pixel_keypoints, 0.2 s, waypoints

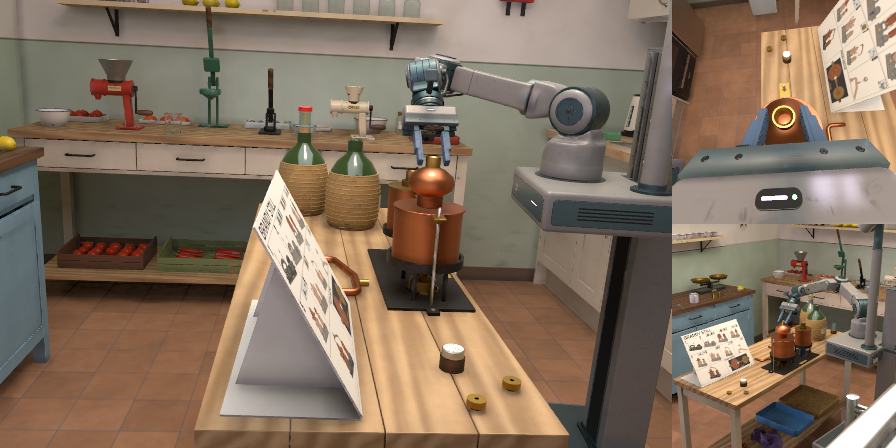R 196 -132 1284, 1 86 -51, -100 -2 -6, 43. Base. Camera 1231, 5 -97 -25

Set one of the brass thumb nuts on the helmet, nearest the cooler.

R591330498 B500500500
